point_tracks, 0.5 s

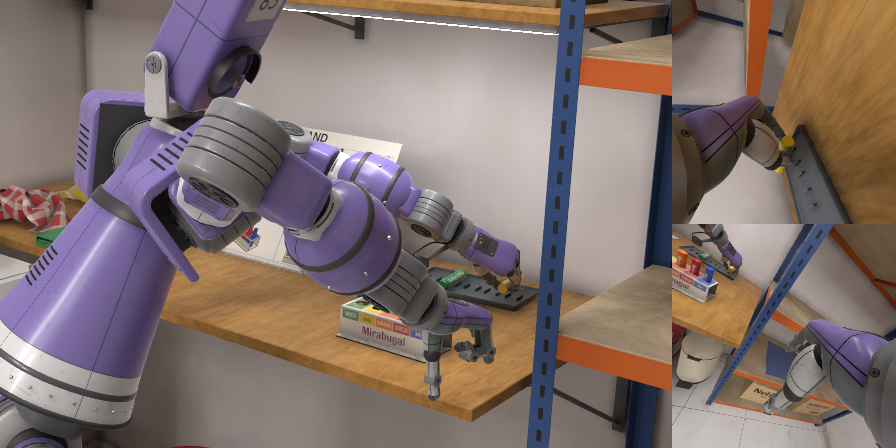R 167 196 1485, 17 90 41, 75 -38 54, 61, tips 15 -5 125, 15 98 125, 6 44 74, -10 40 66. L 316 116 2091, 33 54 77, -87 -15 47, 6, tips 15 -32 124, 15 -62 125, 7 -44 66, -10 -41 58. Base. Camera 1561, 2 -96 -27
0: (449.5, 292.3, 1.436)
1: (439.3, 385.1, 1.463)
2: (481.4, 357.5, 1.507)
3: (0.015, -0.005, 0.125)
4: (0.015, 0.098, 0.125)
5: (0.006, 0.044, 0.074)
6: (-0.010, 0.040, 0.066)
10: (489.9, 251.3, 1.999)
11: (497.5, 283.6, 2.098)
12: (510.7, 286.1, 2.085)
13: (0.015, -0.032, 0.124)
14: (0.015, -0.062, 0.125)
15: (0.007, -0.044, 0.066)
16: (-0.010, -0.041, 0.058)
base: (0.000, 0.000, 0.000)

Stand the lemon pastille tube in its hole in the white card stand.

0: (449.1, 292.1, 1.436)
1: (438.9, 384.9, 1.463)
2: (481.1, 357.2, 1.507)
3: (0.015, -0.005, 0.124)
6: (-0.010, 0.040, 0.065)
10: (463.2, 189.9, 1.968)
11: (466.0, 247.1, 2.031)
12: (476.8, 247.2, 2.024)
13: (0.016, -0.046, 0.120)
14: (0.017, -0.048, 0.121)
15: (0.007, -0.045, 0.063)
16: (-0.010, -0.043, 0.056)
